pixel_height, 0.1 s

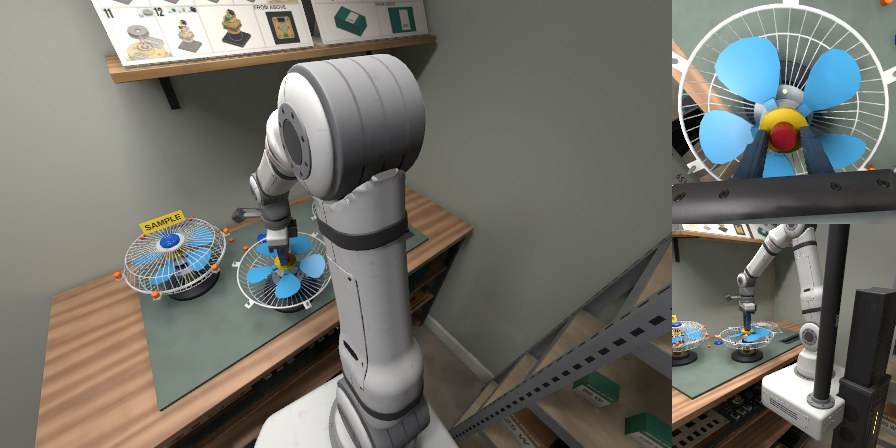R -142 532 461, 0 100 0, -13 0 99, 36. Base. Camera 707, 0 67 74, 100 0 0

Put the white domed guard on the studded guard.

R285245196500496499486 B500500500
